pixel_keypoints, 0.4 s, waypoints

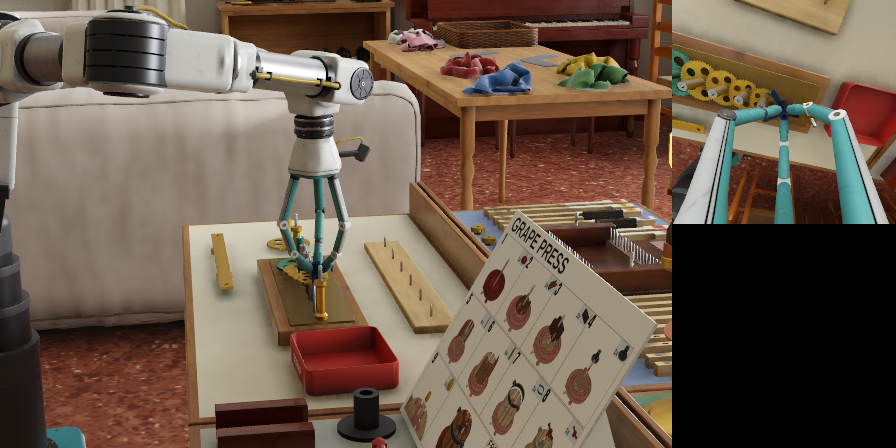R -30 63 1738, 1 97 26, -11 26 -96, 10, tips 0 -11 200, 10 5 199, -10 6 200. Camera 616, -2 -97 -26

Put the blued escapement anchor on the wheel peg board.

R478394492480505489479510494t500506498i493497498m510495496
